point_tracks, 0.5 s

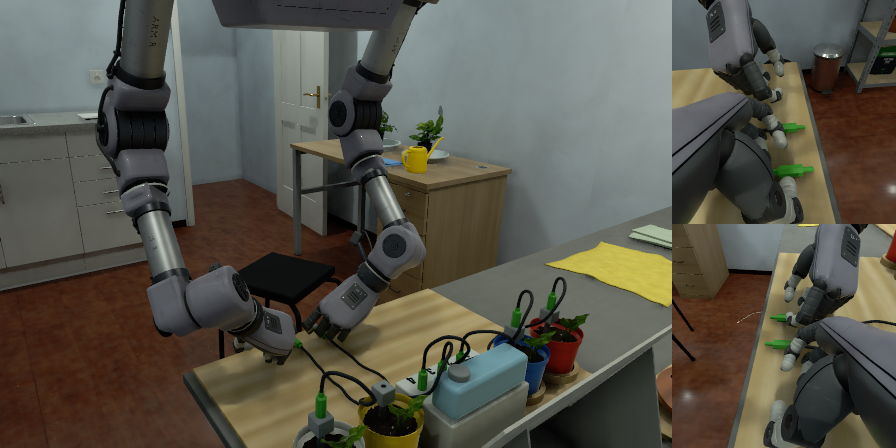R -134 225 900, -31 66 68, 92 2 39, 20, tips 16 22 109, 23 70 109, 5 44 74, -11 40 66, -27 38 60. L -24 202 973, -31 67 67, 66 -36 66, 19, tips 15 -23 108, 23 -69 109, 5 -43 74, -11 -40 66, -27 -38 59. Base. Camera 541, 1 -95 -32
0: (275.8, 311.1, 0.818)
1: (250.1, 347.8, 0.892)
2: (271.5, 346.1, 0.908)
3: (0.016, 0.022, 0.109)
4: (0.023, 0.070, 0.109)
5: (0.005, 0.044, 0.074)
6: (-0.011, 0.040, 0.066)
7: (-0.027, 0.038, 0.060)
10: (342.3, 290.7, 0.892)
11: (329.4, 321.5, 0.986)
12: (315.9, 331.2, 0.960)
13: (0.015, -0.023, 0.108)
14: (0.023, -0.069, 0.109)
15: (0.005, -0.043, 0.074)
16: (-0.011, -0.040, 0.066)
17: (-0.027, -0.038, 0.059)
base: (0.000, 0.000, 0.000)

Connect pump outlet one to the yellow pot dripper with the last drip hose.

0: (275.9, 311.1, 0.818)
1: (250.1, 347.8, 0.892)
2: (271.7, 346.1, 0.908)
3: (0.016, 0.023, 0.109)
4: (0.023, 0.071, 0.110)
5: (0.005, 0.044, 0.073)
6: (-0.011, 0.041, 0.066)
10: (341.2, 301.6, 0.899)
11: (327.2, 332.2, 0.990)
12: (316.5, 340.1, 0.969)
13: (0.016, -0.028, 0.108)
14: (0.023, -0.063, 0.109)
15: (0.005, -0.044, 0.073)
